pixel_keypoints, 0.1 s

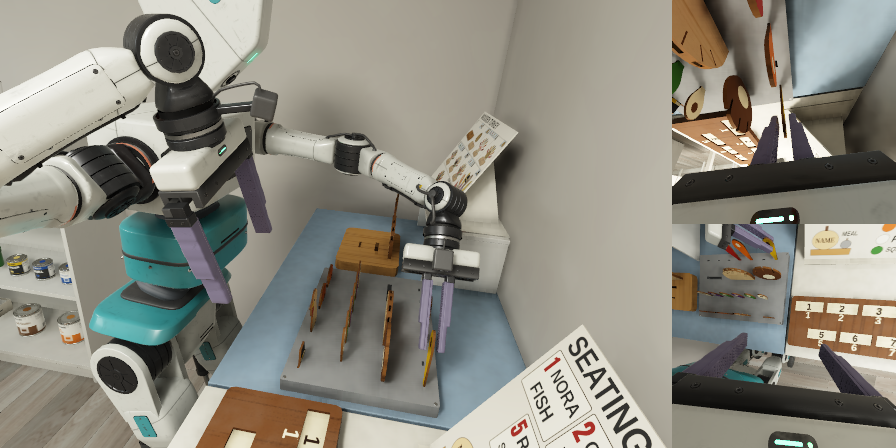R -124 42 526, 16 81 57, -22 59 -78, 128. L 164 205 678, -15 96 -22, 98 13 -13, 17. Base. Camera 531, 7 -92 -39

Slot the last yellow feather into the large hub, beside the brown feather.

R377428500 L601574500600679501588675498 B500500500
